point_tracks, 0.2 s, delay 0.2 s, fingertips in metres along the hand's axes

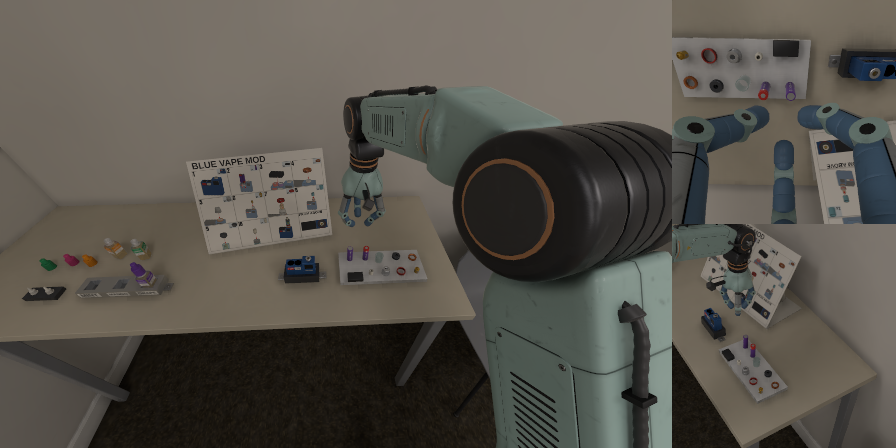R 59 -14 633, 0 73 69, -90 -30 32, 28, tips 0 -22 146, 19 11 146, -19 11 146. Camera 1498, 0 -73 -69
0: (361.4, 177.0, 0.551)
1: (366.9, 220.2, 0.625)
2: (349.4, 214.6, 0.641)
3 thumb: (0.000, -0.022, 0.146)
4 index: (0.019, 0.011, 0.146)
5 middle: (-0.019, 0.011, 0.146)

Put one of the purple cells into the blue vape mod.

0: (366.9, 192.1, 0.607)
1: (371.6, 230.3, 0.681)
2: (355.0, 224.7, 0.697)
3 thumb: (0.000, -0.023, 0.146)
4 index: (0.020, 0.011, 0.146)
